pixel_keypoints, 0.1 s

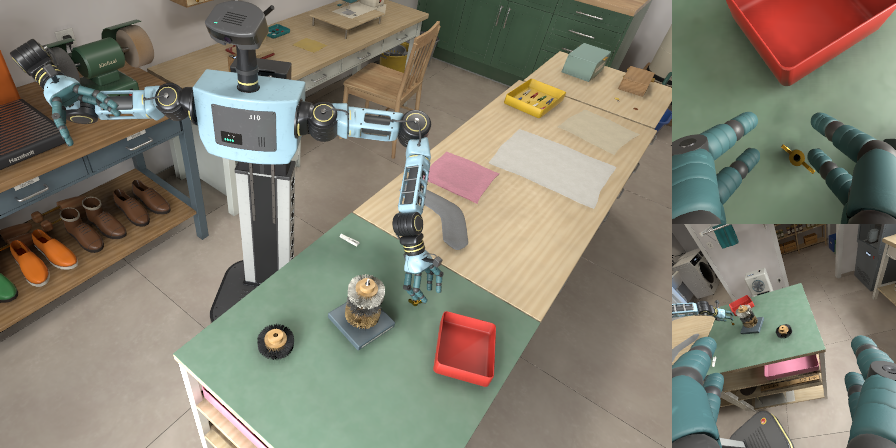R -591 -245 1162, 68 73 -6, -69 62 -37, 112, tips 19 -66 131, 19 66 131, -19 66 131, -19 -66 131. L 267 202 1421, 29 91 28, -77 40 -50, 45, tips 19 30 131, 19 -30 131, -19 -30 131, -19 30 131. Base. Camera 1158, 7 -73 -68

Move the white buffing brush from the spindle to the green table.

R224295500279326500231370500 L576547499t500501500i500500500m500499500r500501500
